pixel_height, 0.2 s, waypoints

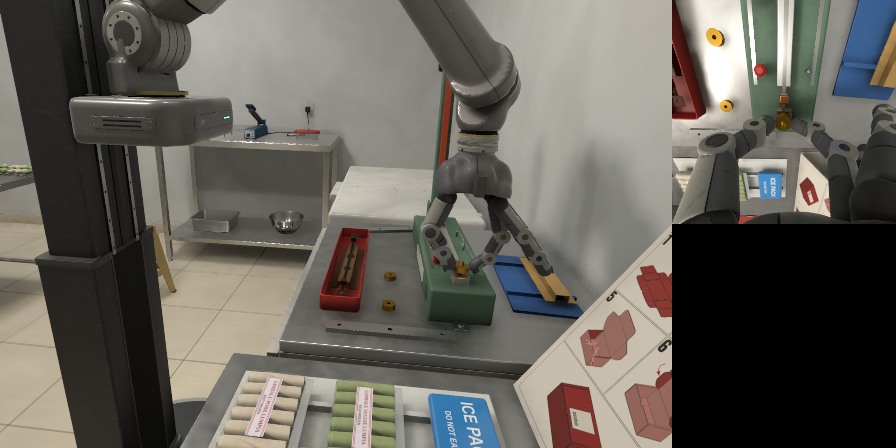R 218 265 632, 1 100 0, 99 -1 -14, 20, tips 0 -24 176, 30 117 164, 0 19 178, -30 117 164. Base. Camera 366, 1 32 95, 100 -3 0

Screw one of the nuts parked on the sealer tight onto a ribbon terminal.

R463255106500501501480t500511496i500494504m500482493r500494504 B500500500
